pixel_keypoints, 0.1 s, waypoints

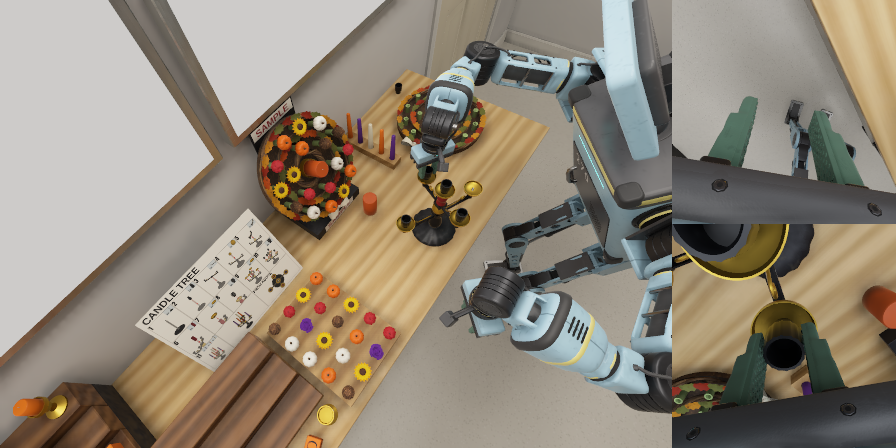R 279 -159 1052, 10 46 88, -93 37 -8, 30. L 313 218 805, 11 46 88, -13 -87 47, 44. Base. Camera 1113, -11 -46 -88

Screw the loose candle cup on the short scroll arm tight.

R596382500593422495587419505 L647618500628618500637659500 B500500500
